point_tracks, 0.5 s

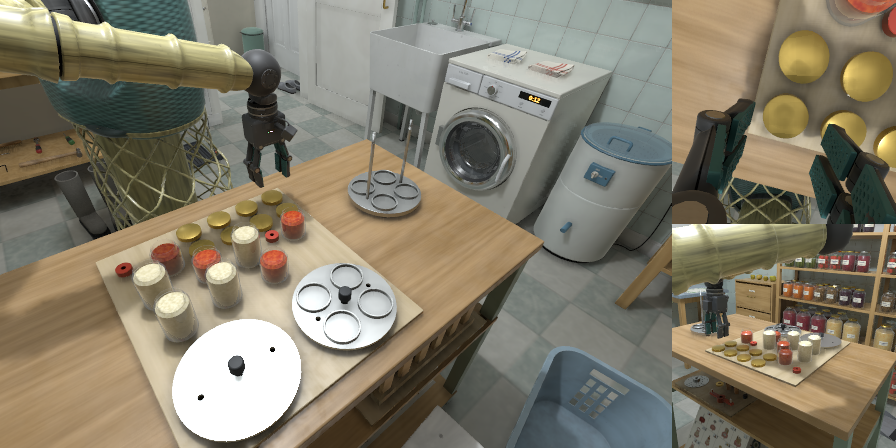R -160 -125 867, -3 76 65, -77 40 -49, 61. Base. Camera 565, 3 -76 -65
0: (263.5, 124.5, 0.788)
1: (282.6, 165.8, 0.887)
2: (253.5, 176.7, 0.847)
base: (0.000, 0.000, 0.000)

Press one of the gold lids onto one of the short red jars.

0: (265.4, 147.1, 0.821)
1: (283.6, 184.5, 0.920)
2: (255.6, 195.9, 0.880)
